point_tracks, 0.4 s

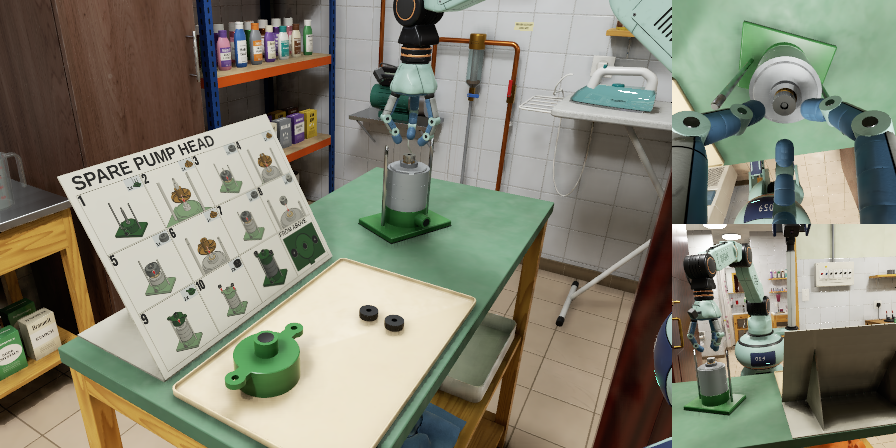R 155 -181 1102, -1 91 42, 96 -11 26, 37, tips 0 -27 146, 23 11 146, -23 14 146. Base. Camera 1296, 1 -91 -42
0: (413.5, 76.3, 1.052)
1: (396.7, 136.5, 1.095)
2: (422.2, 134.6, 1.110)
3: (0.000, -0.027, 0.146)
4: (0.023, 0.011, 0.146)
5: (-0.023, 0.014, 0.146)
base: (0.000, 0.000, 0.000)

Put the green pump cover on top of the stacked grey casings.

0: (407.2, 52.8, 0.950)
1: (383.2, 119.1, 0.992)
2: (409.1, 115.8, 1.026)
3: (0.000, -0.030, 0.146)
4: (0.026, 0.015, 0.147)
5: (-0.026, 0.015, 0.146)
base: (0.000, 0.000, 0.001)
